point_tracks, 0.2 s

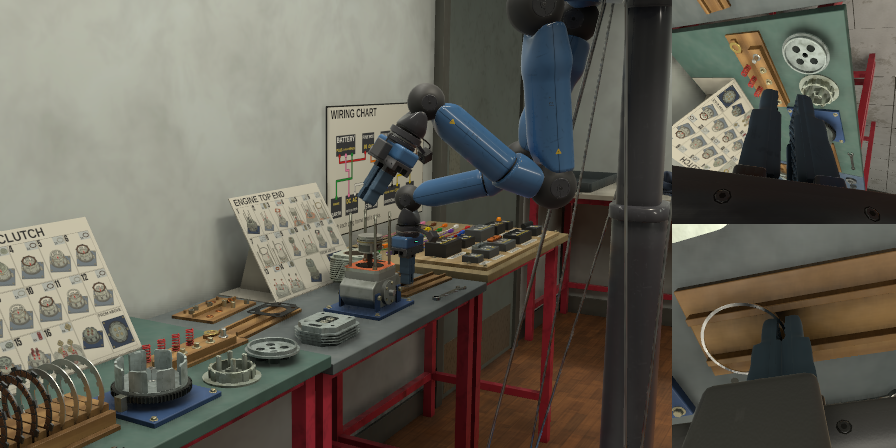R 195 151 2345, -1 99 17, 57 -13 81, 4. L 66 -56 1741, -52 85 11, 47 40 -79, 12. Base. Camera 1349, 0 -99 -17
0: (406.9, 235.1, 2.325)
1: (403.8, 278.9, 2.335)
2: (408.2, 277.3, 2.355)
10: (398.2, 144.9, 1.727)
11: (371.1, 198.3, 1.728)
12: (363.4, 192.5, 1.753)
base: (0.000, 0.000, 0.000)

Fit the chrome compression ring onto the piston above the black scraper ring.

0: (408.3, 225.7, 2.317)
1: (405.4, 269.5, 2.329)
2: (409.2, 268.3, 2.345)
10: (391.8, 143.1, 1.735)
11: (365.6, 196.4, 1.753)
12: (357.9, 188.4, 1.779)
